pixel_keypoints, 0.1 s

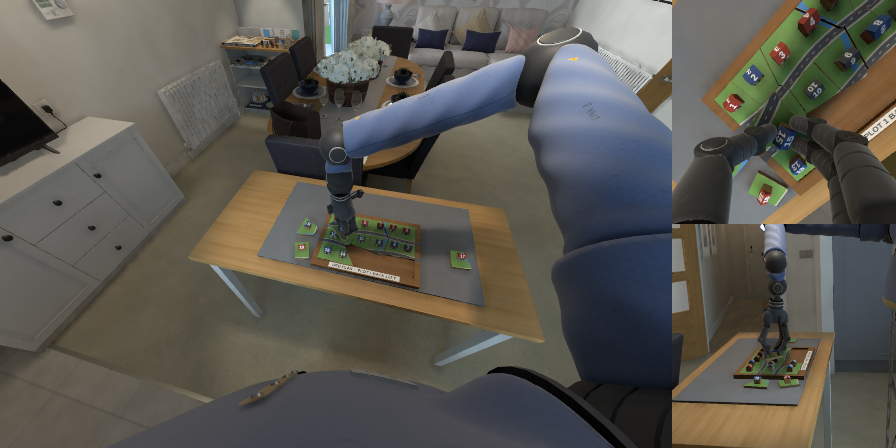R 27 9 849, 6 54 84, 47 73 -50, 16, tips 0 -21 177, 15 16 178, -15 19 178. Base. Camera 768, 0 -64 -77

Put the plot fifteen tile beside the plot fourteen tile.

R513491460514514461515522466t500503499i500499499m500497499 B500500500
